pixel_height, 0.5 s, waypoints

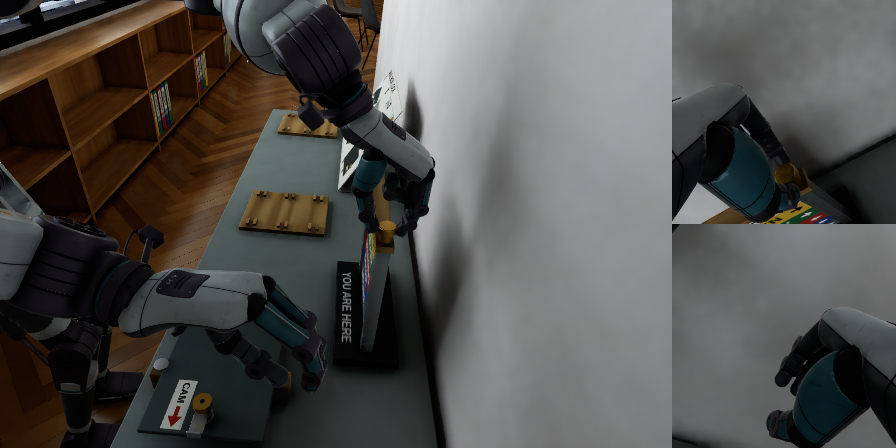R -20 388 273, 63 76 -17, 73 -65 -20, 29, tips 21 33 153, 30 83 154, 6 83 155. L 100 354 500, -1 100 0, -100 -1 3, 10, tips 21 -38 153, 23 -79 155, 9 -56 78. Base. Camera 663, 4 58 81, 100 -7 0

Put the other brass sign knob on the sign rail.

R291367275500500500499t500500500i500500500 L387222308500500500507t500505500i500495500m500500506 B500500500
